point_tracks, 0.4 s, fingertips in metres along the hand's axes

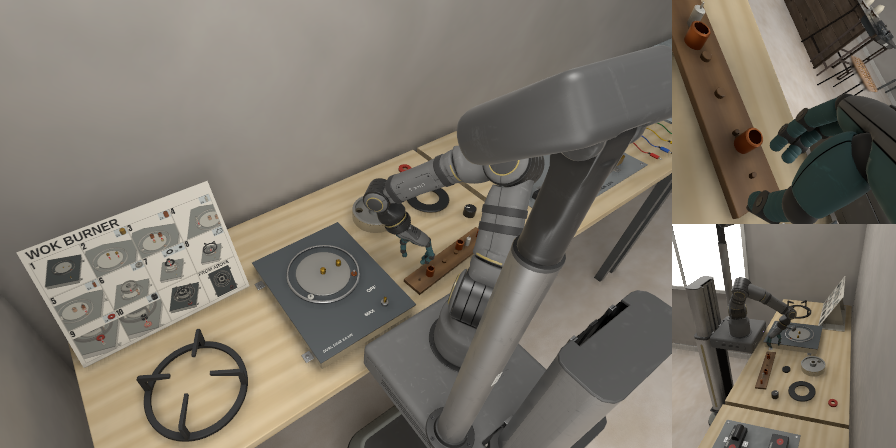R 204 84 1121, 0 70 71, 94 25 -25, 36, tips 13 15 104, 20 64 106, 5 63 105. Base. Camera 938, -1 -71 -71
0: (419.9, 222.8, 1.036)
1: (402.9, 252.4, 1.128)
2: (423.9, 258.2, 1.114)
3 thumb: (0.013, 0.015, 0.104)
4 index: (0.020, 0.064, 0.106)
5 middle: (0.005, 0.063, 0.105)
base: (0.000, 0.000, 0.000)

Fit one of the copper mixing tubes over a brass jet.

0: (440.9, 222.8, 1.034)
1: (422.4, 253.9, 1.123)
2: (444.2, 257.0, 1.114)
5 middle: (0.005, 0.064, 0.105)
